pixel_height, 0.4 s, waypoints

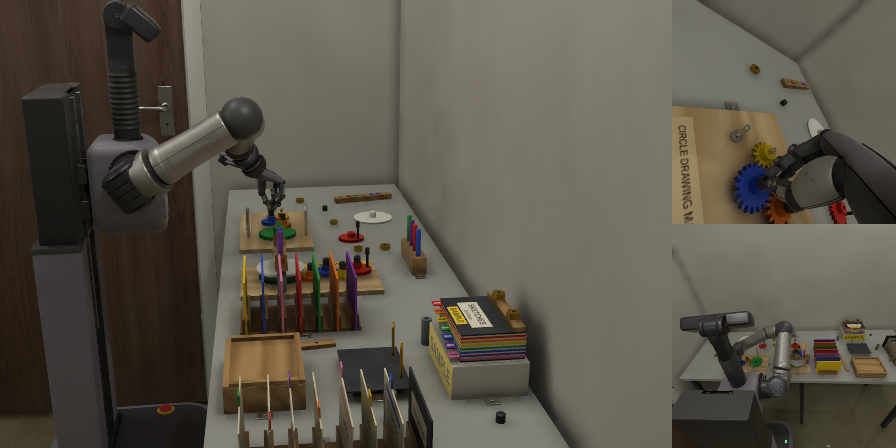R -176 592 2027, 0 100 0, 80 0 60, 0, tips 13 35 103, 20 44 105, 5 45 104, -8 34 52. Base. Camera 655, 0 30 95, 100 1 0

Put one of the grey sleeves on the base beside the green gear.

R270204067500500500501t500497502i500503501m500502501r500500504 B500500500
